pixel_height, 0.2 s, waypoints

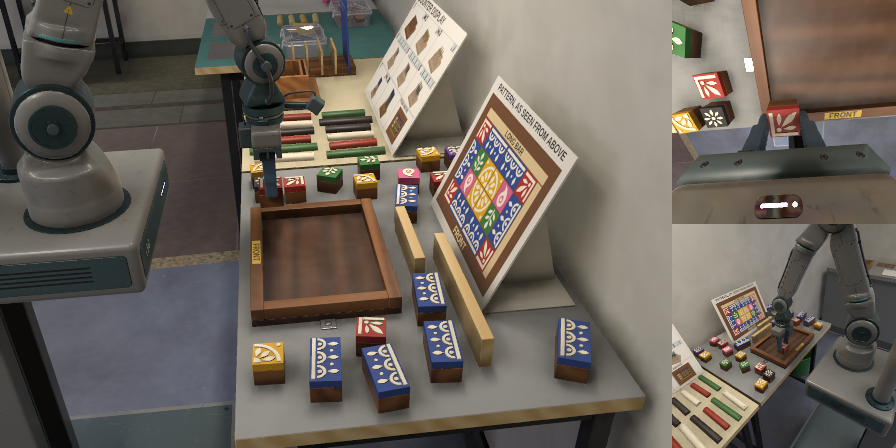R -130 540 1039, 0 100 0, 11 0 -99, 40. Base. Camera 640, -1 52 86, 100 3 0

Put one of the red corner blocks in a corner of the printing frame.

R272198070500500500461
